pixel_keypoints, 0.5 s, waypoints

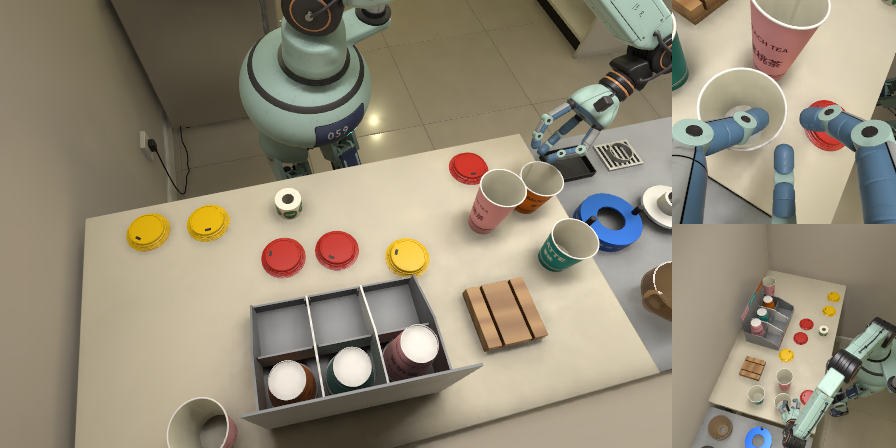R 434 -155 875, -63 67 39, -41 -72 56, 30, tips 0 -23 147, 20 12 147, -20 12 147. Base. Camera 823, 0 -48 -88

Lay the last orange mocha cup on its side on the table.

R751327516711405512693381515t500500500i501500500m500500500 B500500500
